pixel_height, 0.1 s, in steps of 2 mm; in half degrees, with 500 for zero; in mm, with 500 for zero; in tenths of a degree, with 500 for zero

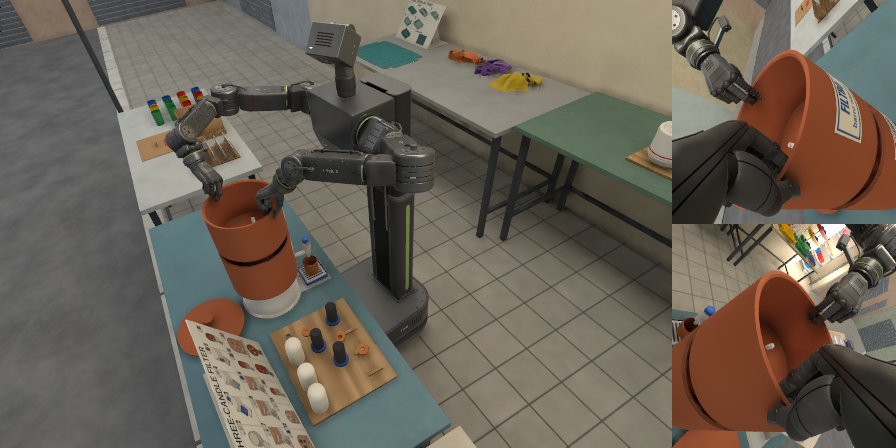R -455 714 968, -15 96 -24, 87 1 -48, 0, tips 13 31 104, 21 43 106, 5 43 104, -8 36 47, -18 35 43. L -263 715 867, -16 96 -24, 87 2 -49, 0, tips 13 -32 103, 20 -44 105, 5 -45 105, -8 -36 47, -18 -35 43. Base. Camera 1858, -7 66 75, 99 11 0

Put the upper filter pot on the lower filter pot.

R215198570500500501499t508547462i490472482m498479483r500499500l500500500 L272215569500500500500t507456464i492528481m498524481r500501500l501501501 B500500500
